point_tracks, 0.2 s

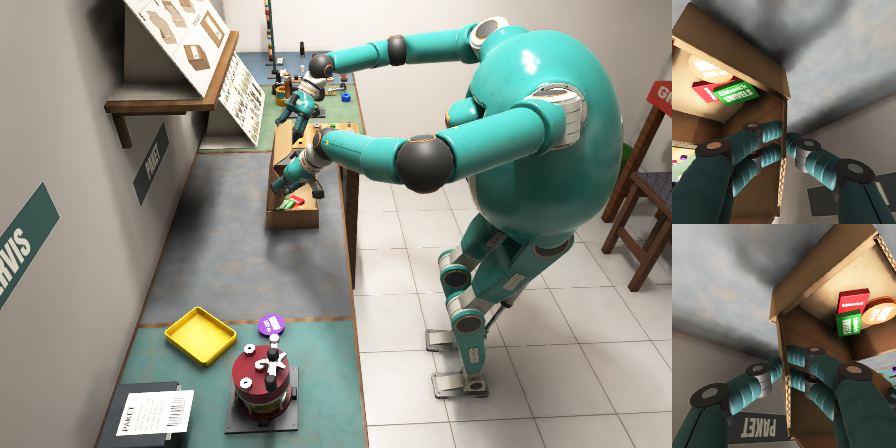R -157 -250 1387, -49 86 15, 71 49 -50, 0, tips 0 -8 144, 12 7 146, -12 6 146. L -141 -88 1191, -54 36 76, -69 33 -65, 0, tips 0 7 145, 12 -8 147, -12 -8 146. Base. Camera 838, 0 -77 -63
0: (301.1, 101.9, 1.369)
1: (279.4, 137.1, 1.392)
2: (283.9, 139.8, 1.382)
3: (0.000, -0.008, 0.144)
4: (0.012, 0.007, 0.146)
5: (-0.012, 0.006, 0.146)
10: (302.7, 167.1, 1.100)
11: (276.4, 189.5, 1.185)
12: (282.4, 187.3, 1.198)
13: (0.000, 0.007, 0.145)
14: (0.012, -0.008, 0.147)
15: (-0.012, -0.008, 0.146)
base: (0.000, 0.000, 0.000)

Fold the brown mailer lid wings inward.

0: (307.2, 103.4, 1.366)
1: (284.2, 137.7, 1.390)
2: (287.9, 140.3, 1.378)
3: (0.000, 0.012, 0.134)
4: (0.012, -0.009, 0.138)
5: (-0.012, -0.009, 0.138)
10: (308.5, 166.1, 1.109)
11: (280.9, 188.7, 1.191)
12: (286.0, 185.5, 1.205)
13: (0.000, -0.015, 0.132)
14: (0.012, 0.009, 0.138)
15: (-0.012, 0.009, 0.137)
